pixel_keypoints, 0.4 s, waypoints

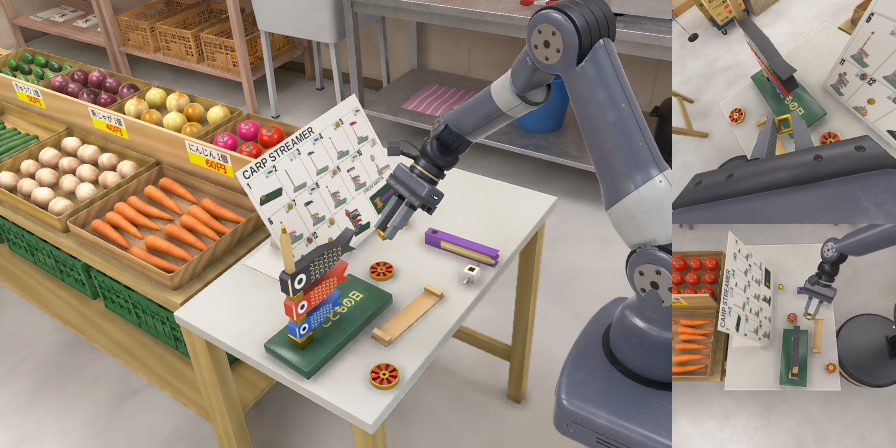R 97 10 1276, -56 81 18, -46 -48 74, 23. Base. Camera 948, -10 -80 -59

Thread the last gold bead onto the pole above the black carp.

R555403438527494441521487427 B500500500
